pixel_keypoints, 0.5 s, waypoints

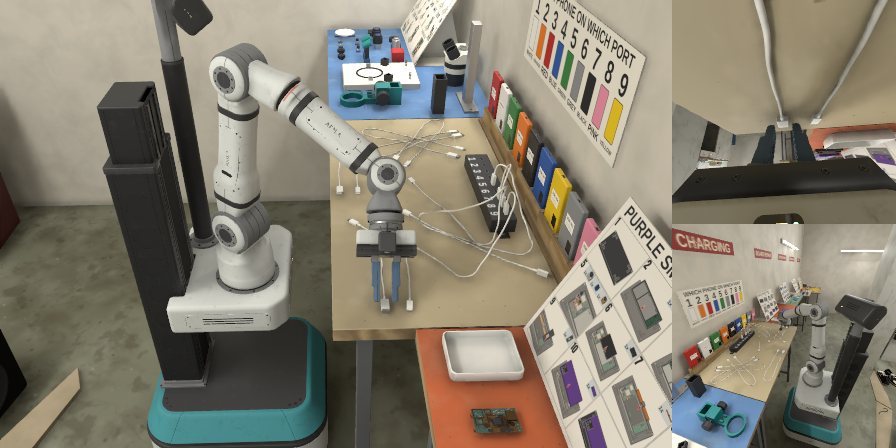R 93 133 1089, -1 99 -16, 100 1 -1, 23. Base. Camera 772, -1 -81 -59

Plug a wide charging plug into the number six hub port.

R548516505537611505560611505 B500500500
